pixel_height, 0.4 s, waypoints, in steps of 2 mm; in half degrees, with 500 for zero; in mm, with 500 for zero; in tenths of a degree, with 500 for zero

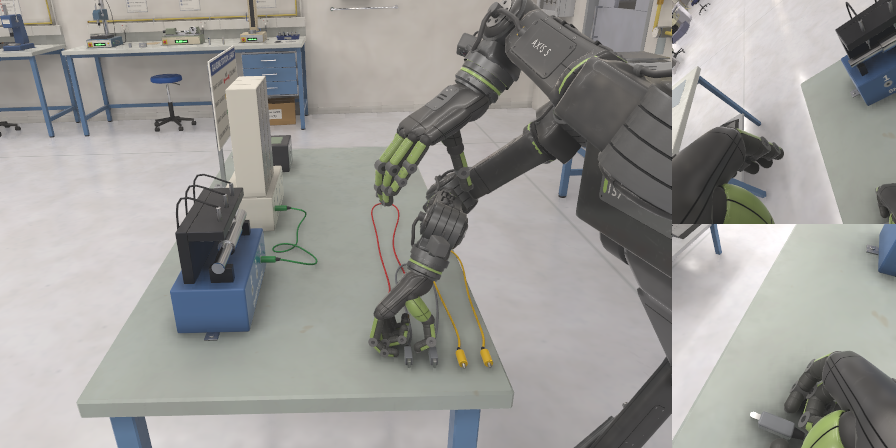R 100 564 709, 19 87 -45, -97 23 4, 13, tips 17 27 106, 17 66 108, 6 44 75, -10 40 66, -21 40 59. L 112 258 678, 0 100 0, 98 0 20, 96, tips 15 12 123, 21 -106 124, 4 -106 125, -13 -107 122, -28 -104 102. Base. Camera 1446, -1 41 91, 100 3 0

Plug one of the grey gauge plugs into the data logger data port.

R408358439500500500499t500500500i500500500m499500501r500500500l499500500 L424186594 B500500500
